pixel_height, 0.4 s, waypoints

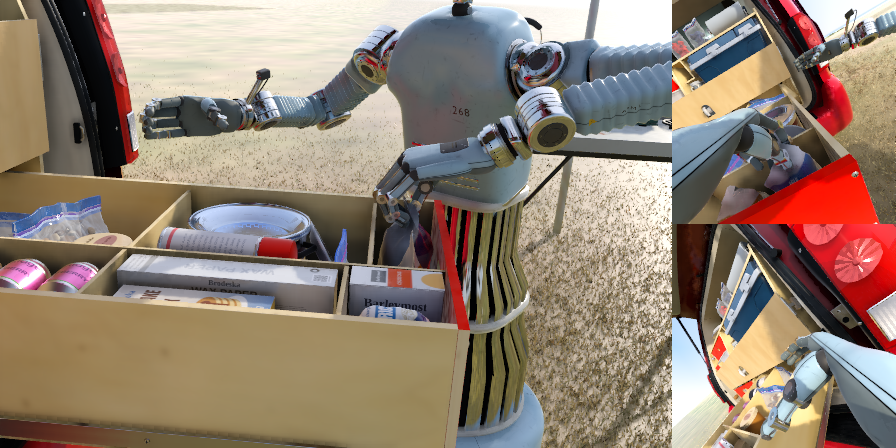R -265 238 1221, 20 11 -97, -97 -11 -21, 108, tips 16 23 126, 25 155 127, 7 155 127, -11 156 122, -28 156 103. L 122 315 968, -7 98 19, 99 9 -8, 0, tips 15 -78 126, 25 -93 127, 7 -92 128, -11 -91 123, -28 -93 106. Camera 491, 2 33 94, 100 -5 0

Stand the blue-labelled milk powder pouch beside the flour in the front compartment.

R186119253500500500500m500500500 L406224155500500500501t501492497i498505498m499503498r500501499l500500500
